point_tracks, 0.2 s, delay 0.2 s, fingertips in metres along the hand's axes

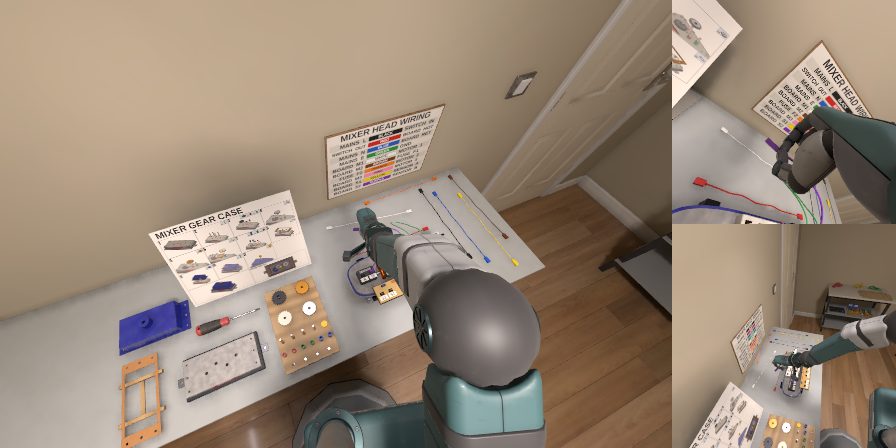R 85 18 830, 4 32 95, -14 -93 33, 0, tips 18 41 107, 19 52 108, 6 45 63. Base. Head 82 58. Camera 930, 0 -53 -85
0: (365.1, 215.1, 0.717)
1: (363.1, 231.8, 0.827)
2: (362.0, 225.7, 0.833)
3 thumb: (0.018, 0.041, 0.107)
4 index: (0.019, 0.052, 0.108)
5 middle: (0.006, 0.045, 0.063)
base: (0.000, 0.000, 0.000)
head: (1.432, 1.014)

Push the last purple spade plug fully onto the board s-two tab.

0: (353.6, 244.1, 0.680)
1: (362.9, 246.8, 0.794)
2: (359.4, 241.0, 0.797)
3 thumb: (0.023, 0.068, 0.084)
4 index: (0.026, 0.027, 0.086)
